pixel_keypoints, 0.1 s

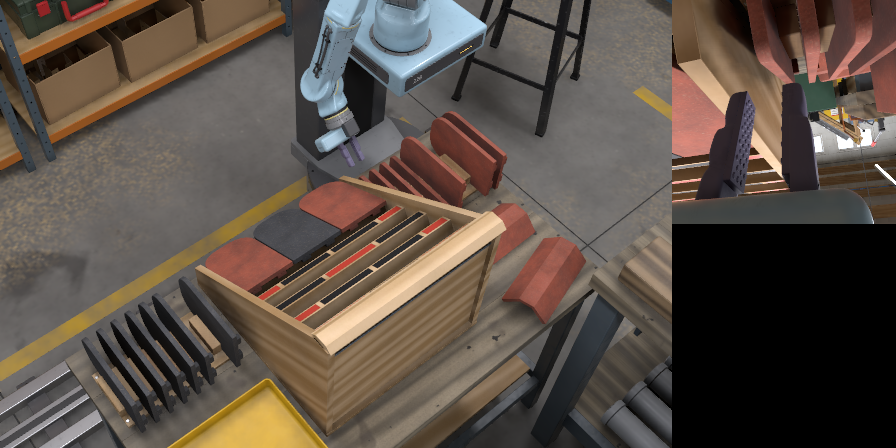R 54 -163 2135, 45 85 26, 77 -52 38, 20. Base. Camera 1723, 2 -59 -81

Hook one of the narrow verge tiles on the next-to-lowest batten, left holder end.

R500338501516409501528397501 B500500500
